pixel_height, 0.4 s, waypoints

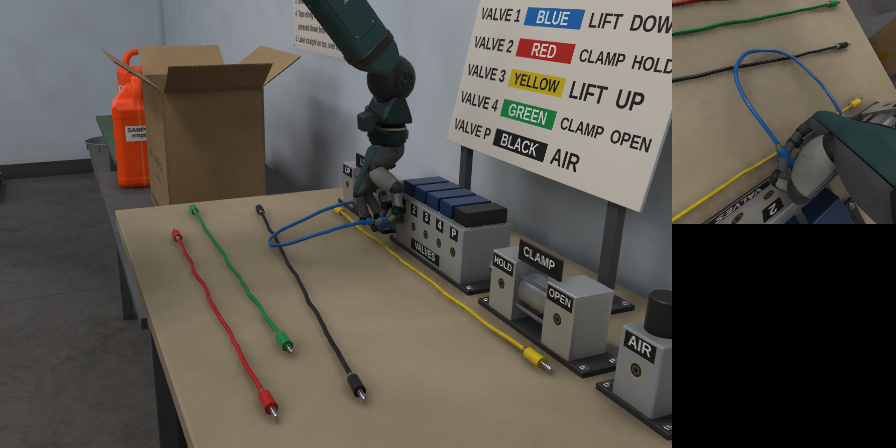R 91 366 1070, 38 80 -46, -55 60 58, 0, tips 18 37 105, 18 59 106, 7 45 63. Base. Camera 406, 0 32 95, 100 -1 0

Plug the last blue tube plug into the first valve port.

R392226041500500500499t502517490i503484491m500500500 B500500500
